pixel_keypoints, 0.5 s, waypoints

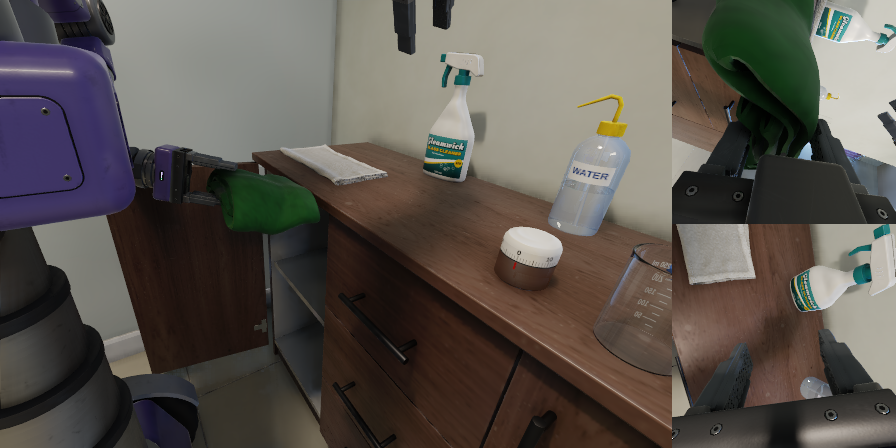R 136 -298 494, 22 54 81, 75 -62 21, 68. L -204 -75 604, 97 17 18, 22 -92 -32, 59. Camera 1028, 5 -90 -44

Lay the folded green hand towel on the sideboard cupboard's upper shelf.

R588103501566235499607191502 L318423635380434653371473627
